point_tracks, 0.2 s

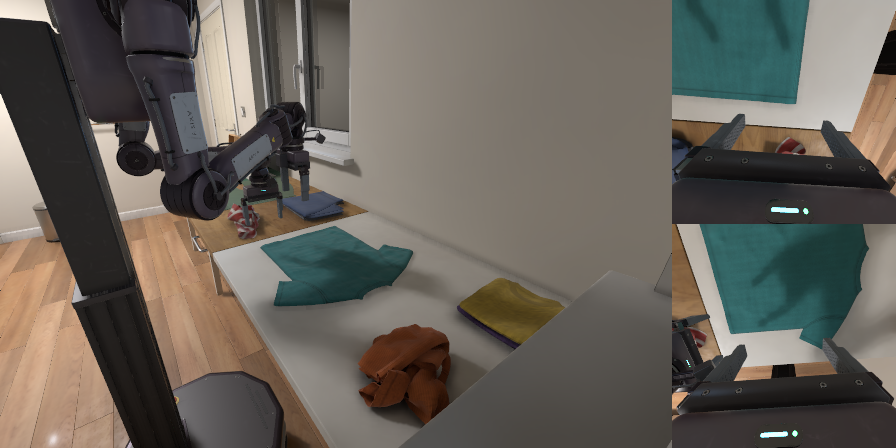R -119 -94 879, 1 92 39, 57 31 -76, 110. L -254 -21 1069, 1 92 38, -83 22 -51, 110. Base. Camera 1305, -1 -92 -39
0: (291.3, 148.5, 0.833)
1: (284.2, 185.6, 0.929)
2: (304.9, 196.0, 0.830)
10: (259.6, 184.0, 1.023)
11: (245.2, 221.1, 1.036)
12: (280.2, 213.3, 1.102)
base: (0.000, 0.000, 0.000)

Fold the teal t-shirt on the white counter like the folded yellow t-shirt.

0: (295.0, 158.6, 0.826)
1: (290.5, 196.6, 0.907)
2: (305.2, 204.6, 0.838)
10: (259.3, 185.6, 1.022)
11: (250.7, 221.3, 1.047)
12: (274.9, 215.8, 1.092)
